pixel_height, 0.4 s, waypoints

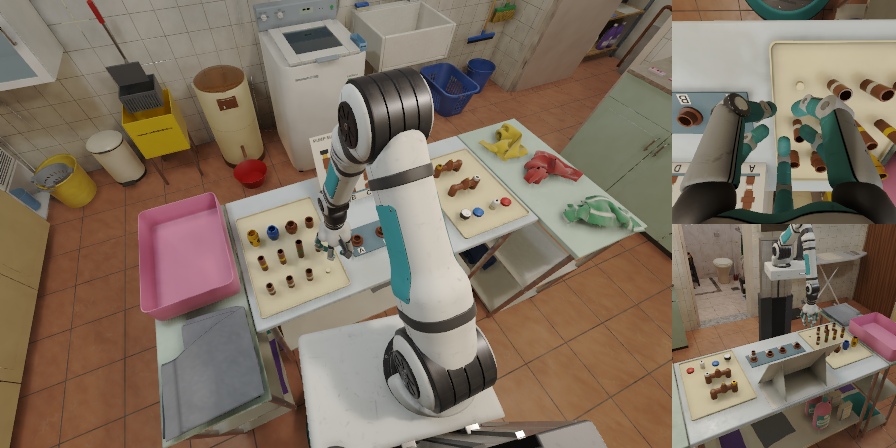R -3 843 486, 1 100 0, -85 0 53, 40, tips 0 -28 146, 27 -9 146, 16 23 146, -16 23 146, -27 -9 147. Base. Camera 978, 0 82 57, 100 0 0

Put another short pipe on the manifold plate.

R311262112500500501501t500499500i501500500m500500500r500500500l500500500 B500500500
